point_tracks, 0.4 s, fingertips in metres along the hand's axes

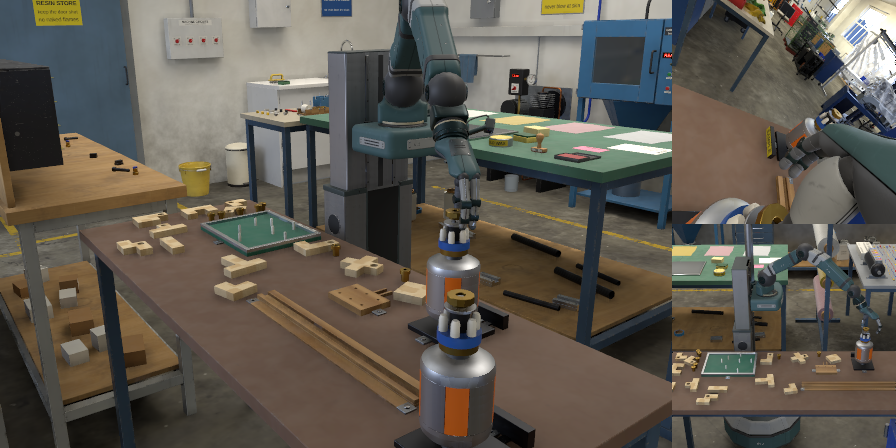R 230 -17 1145, 2 96 29, 4 29 -96, 73, tips 15 1 124, 21 90 126, 4 90 125. Base. Camera 569, -2 -96 -29
0: (465.2, 148.1, 1.109)
1: (456.8, 206.8, 1.189)
2: (468.6, 221.3, 1.100)
3 thumb: (0.015, 0.001, 0.124)
4 index: (0.021, 0.090, 0.126)
5 middle: (0.004, 0.090, 0.125)
base: (0.000, 0.000, 0.000)

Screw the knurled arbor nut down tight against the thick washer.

0: (471.2, 150.7, 1.082)
1: (462.1, 211.1, 1.160)
2: (474.5, 225.5, 1.075)
3 thumb: (0.015, 0.006, 0.125)
base: (0.000, 0.000, 0.001)
